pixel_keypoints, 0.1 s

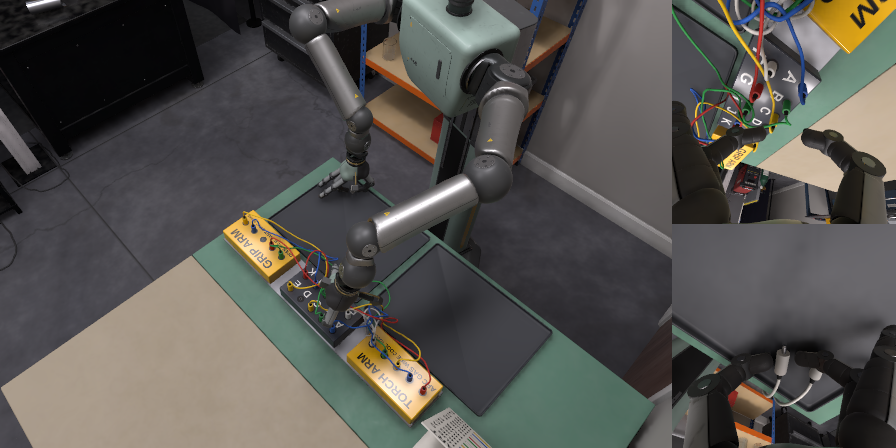R 53 -106 1642, -4 59 81, -100 3 -8, 22, tips 0 -21 128, 23 103 129, 0 19 130, -23 102 129. L -13 205 1254, -25 47 85, -29 80 -52, 36, tips 0 28 129, 23 -103 129, 0 -26 130, -23 -102 129. Base. Camera 1271, -1 -59 -81

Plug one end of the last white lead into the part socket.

R518416504524452504508453504t500500500i500499500m500501501 L506596500491634502497609498t500500500i500500500m500500500r500499499 B500500500
